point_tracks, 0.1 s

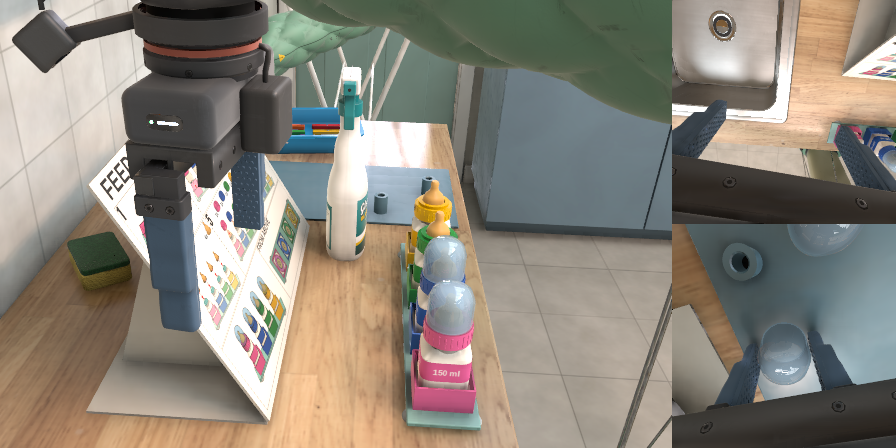R -166 -54 1135, -2 88 48, 11 -47 87, 48. L -74 19 430, -2 88 48, 20 -46 86, 110. Base. Camera 1430, 2 -88 -48
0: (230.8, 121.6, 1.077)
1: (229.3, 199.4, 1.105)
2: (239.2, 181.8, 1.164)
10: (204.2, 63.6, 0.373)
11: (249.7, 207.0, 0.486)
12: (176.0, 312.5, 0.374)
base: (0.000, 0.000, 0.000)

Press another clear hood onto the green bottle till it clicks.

0: (230.9, 121.9, 1.077)
1: (230.2, 198.3, 1.110)
2: (238.6, 183.4, 1.160)
10: (204.4, 63.7, 0.373)
11: (249.8, 207.0, 0.486)
12: (176.1, 312.7, 0.374)
